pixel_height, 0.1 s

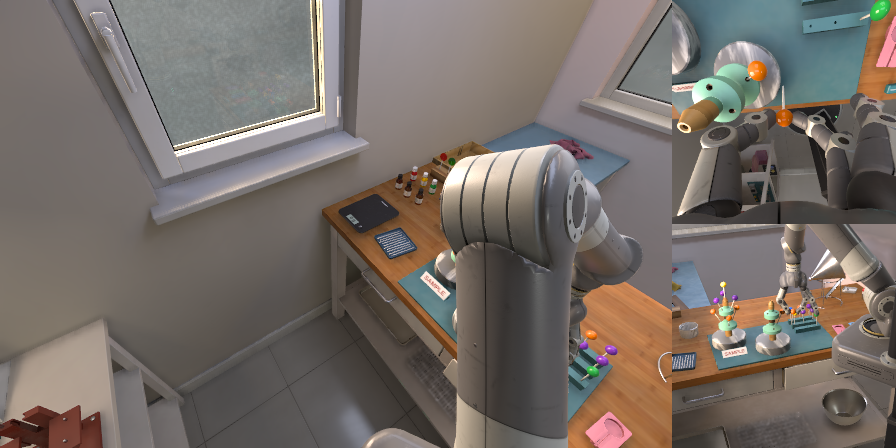R 459 680 336, -2 100 1, 41 2 -91, 18, tips 0 -22 175, 30 95 176, 0 20 178, -30 95 176. Base. Camera 871, 0 70 71, 100 0 0

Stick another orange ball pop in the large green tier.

R506318205499477486485t500512496i500500500m500480493r500500500 B500500500
